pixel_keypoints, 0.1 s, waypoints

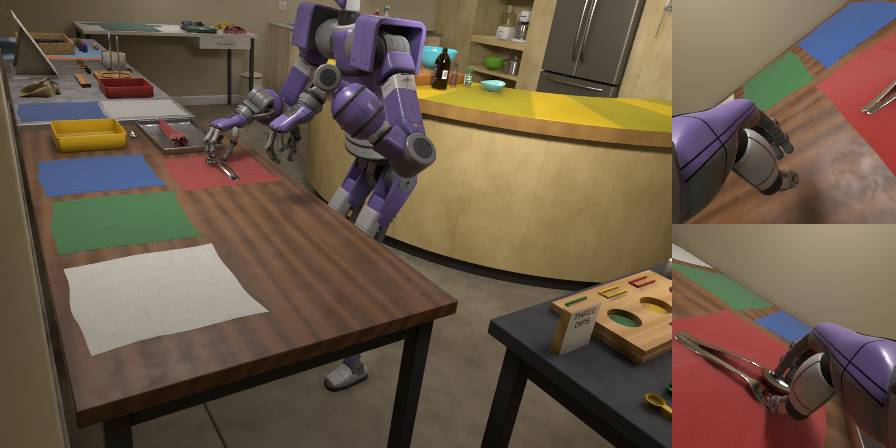R -351 -207 1604, -26 96 10, -71 -12 -69, 28, tips 15 25 124, 24 68 126, 6 68 125, -10 40 66. L -134 -171 1368, -8 91 41, 86 -15 50, 22, tips 15 -28 124, 24 -65 126, 7 -66 125, -10 -40 66. Base. Camera 1409, 8 -91 -41

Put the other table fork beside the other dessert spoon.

R393337499391398502375392498t500499500i500500500m501499500r500500500 L449329500455398502437400499i500500500m500500501r500500500 B499500500
